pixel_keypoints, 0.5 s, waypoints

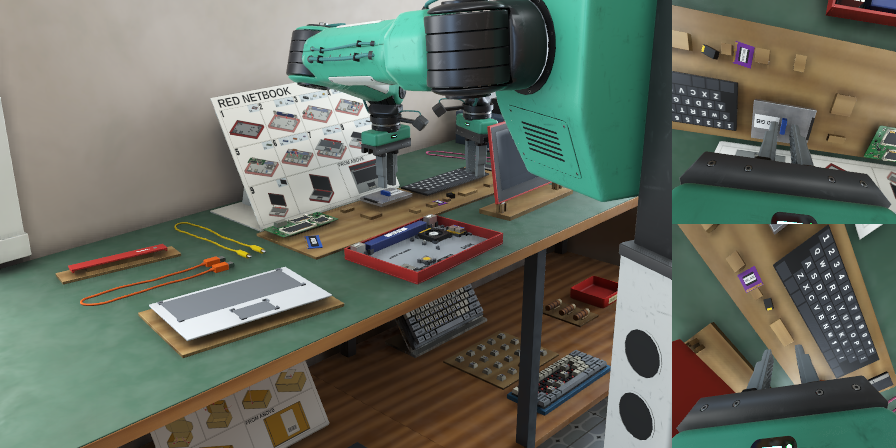R 321 -127 1864, 2 95 33, -36 -30 89, 33. L 115 -97 1817, 4 94 34, -74 25 -62, 18. Base. Camera 582, -3 -94 -34

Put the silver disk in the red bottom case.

R640340502644420503631412502 L549357503543436503555431503 B500500500
